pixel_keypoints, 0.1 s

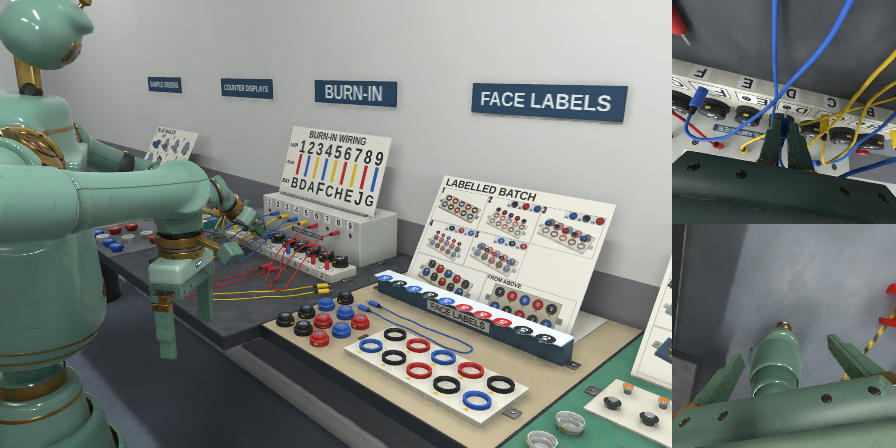R -218 157 806, 0 96 28, -20 27 -94, 110. L -216 28 1603, 54 54 65, -66 -20 72, 11. Base. Camera 528, -1 -96 -28

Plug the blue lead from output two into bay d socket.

L400481500424513498428515503 B500500500
